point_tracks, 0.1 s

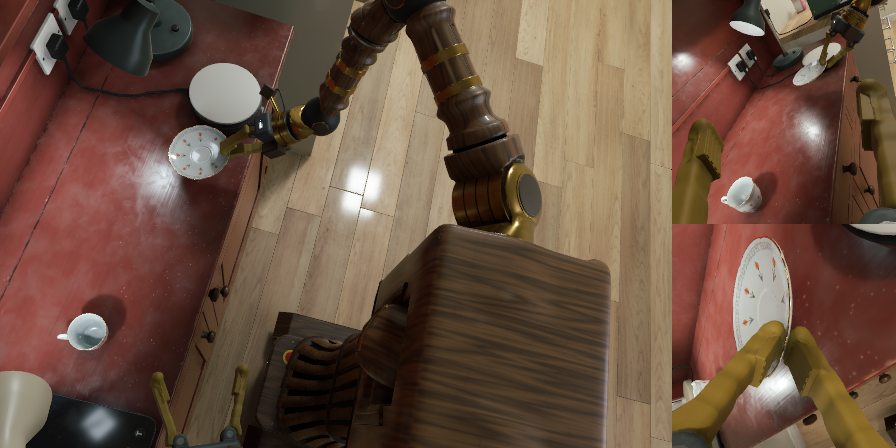R -216 -150 1056, -90 24 37, 42 25 87, 2. L -188 214 731, -16 -90 40, 92 2 40, 100. Camera 1037, 17 -34 -93
0: (279.1, 129.9, 1.012)
1: (224.4, 146.1, 1.046)
2: (230.9, 150.1, 1.065)
10: (205.0, 471.2, 0.682)
11: (242.3, 372.8, 0.755)
12: (154.3, 381.6, 0.707)

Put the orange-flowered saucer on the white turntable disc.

0: (281.0, 122.9, 1.010)
1: (226.5, 139.1, 1.046)
2: (232.4, 143.0, 1.063)
10: (205.5, 471.2, 0.682)
11: (242.5, 372.8, 0.755)
12: (154.6, 381.6, 0.707)
